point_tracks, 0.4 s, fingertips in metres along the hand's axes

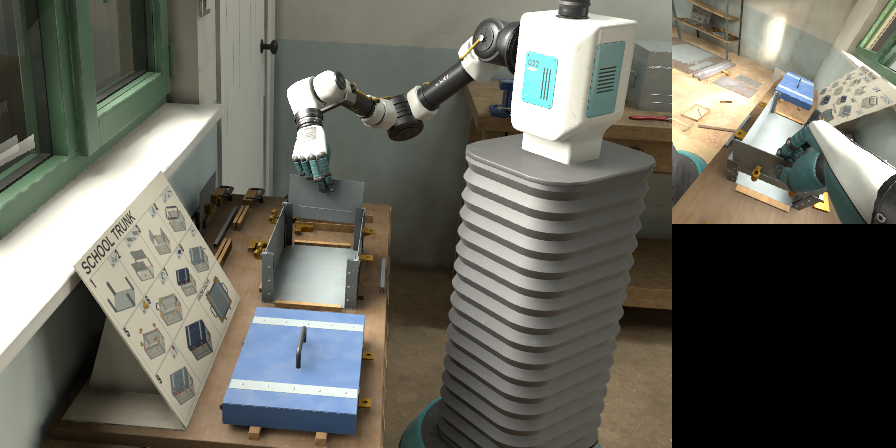R -20 -86 1743, 24 93 27, -11 31 -95, 0, tips 15 40 124, 24 52 126, 5 52 125, -9 38 59, -21 38 54. Base. Camera 765, 4 -92 -38
0: (313.0, 133.7, 1.711)
1: (326.8, 183.8, 1.753)
2: (325.7, 186.1, 1.734)
3 thumb: (0.015, 0.040, 0.124)
4 index: (0.024, 0.052, 0.126)
5 middle: (0.005, 0.052, 0.125)
6 ring: (-0.009, 0.038, 0.059)
7 little: (-0.021, 0.038, 0.054)
base: (0.000, 0.000, 0.000)

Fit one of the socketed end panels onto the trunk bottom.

0: (312.1, 155.6, 1.729)
1: (325.7, 204.7, 1.771)
2: (324.6, 207.2, 1.752)
3 thumb: (0.018, 0.057, 0.117)
4 index: (0.022, 0.043, 0.122)
5 middle: (0.006, 0.045, 0.122)
6 ring: (-0.010, 0.039, 0.059)
7 little: (-0.020, 0.038, 0.055)
